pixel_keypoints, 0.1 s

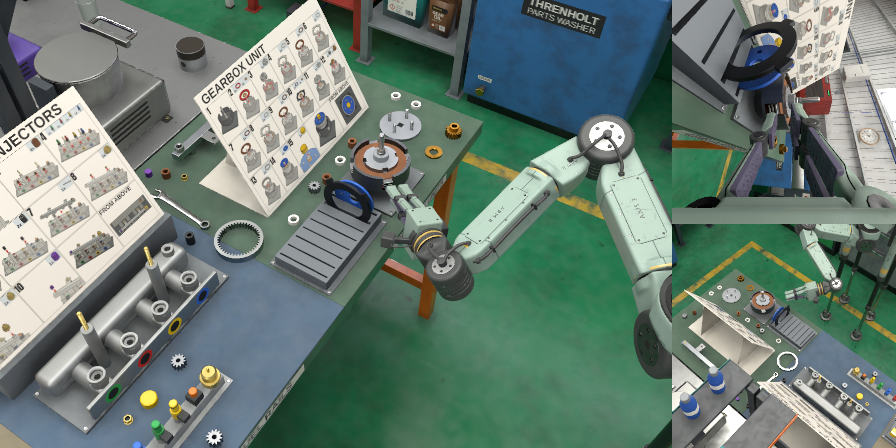R 125 -53 1409, -30 -58 76, 6 -80 -59, 17. Base. Camera 1143, -1 -64 -77

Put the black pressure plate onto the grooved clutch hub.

R587494489559467493563442498 B500500500
